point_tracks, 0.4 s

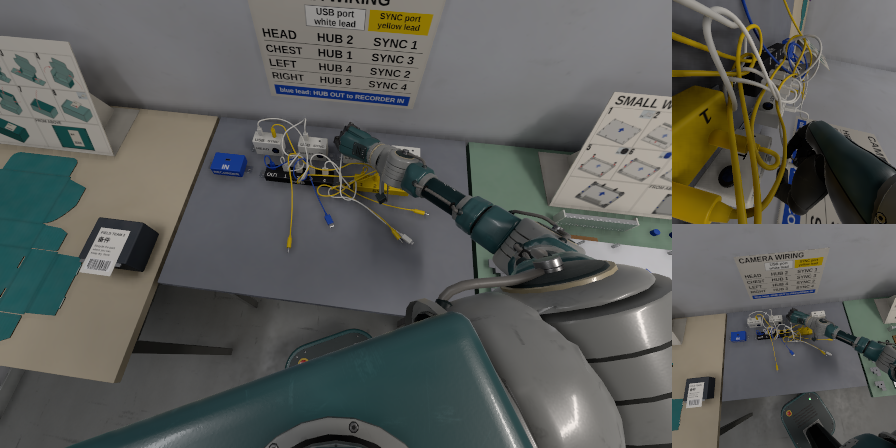R 49 -247 833, 4 -61 79, -99 -12 -5, 5, tips 17 33 106, 18 61 108, 7 44 72, -10 41 63, -22 39 58. Base. Head -18 65. Camera 741, 0 -41 -91
0: (352.5, 153.9, 0.738)
1: (356.5, 136.4, 0.834)
2: (347.7, 135.1, 0.832)
3: (0.017, 0.033, 0.106)
4: (0.018, 0.061, 0.108)
5: (0.007, 0.044, 0.072)
6: (-0.010, 0.041, 0.063)
7: (-0.022, 0.039, 0.058)
base: (0.000, 0.000, 0.000)
head: (-0.316, 1.142)

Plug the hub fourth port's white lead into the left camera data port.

0: (351.5, 148.7, 0.726)
1: (356.8, 131.4, 0.821)
2: (347.3, 130.3, 0.820)
3: (0.018, 0.032, 0.107)
4: (0.018, 0.062, 0.108)
5: (0.007, 0.044, 0.073)
6: (-0.010, 0.040, 0.065)
7: (-0.022, 0.039, 0.060)
